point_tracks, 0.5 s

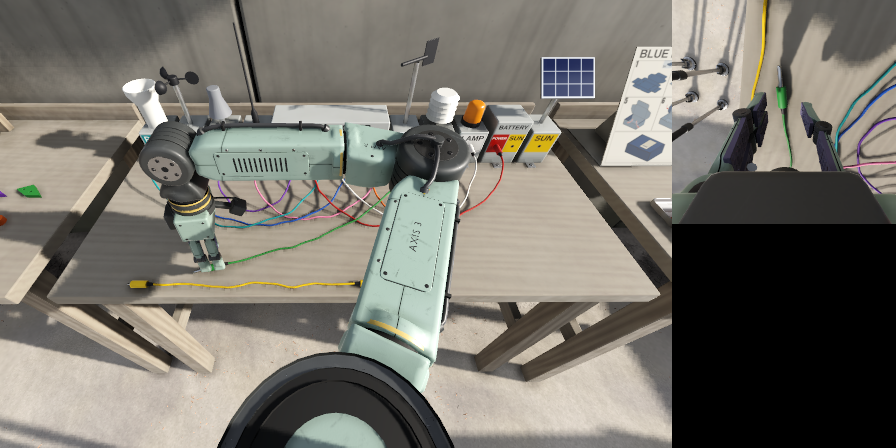R -254 59 613, -9 65 76, -22 -75 62, 44. Base. Head 0 50. Camera 564, 0 -64 -77
0: (195.4, 212.2, 0.522)
1: (210.5, 264.7, 0.593)
2: (211.6, 239.5, 0.633)
base: (0.000, 0.000, 0.000)
head: (-0.002, 0.880)

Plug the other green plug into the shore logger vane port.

0: (201.5, 221.3, 0.541)
1: (217.0, 267.0, 0.619)
2: (214.6, 251.0, 0.644)
